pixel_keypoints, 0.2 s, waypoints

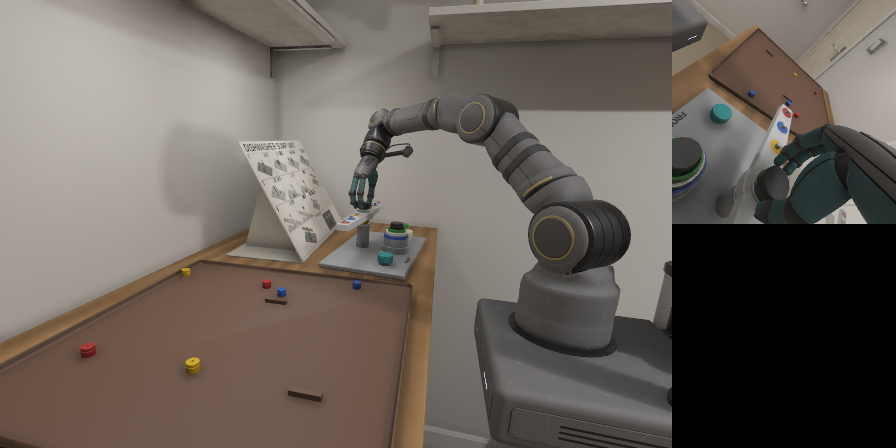R 69 -53 912, -3 97 23, -57 18 -80, 38, tips 12 14 104, 20 65 106, 5 65 106. Base. Camera 283, 3 -97 -23

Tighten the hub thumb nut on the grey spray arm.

R529393500532464495522469505t501506500i500494500m500495500 B500500500
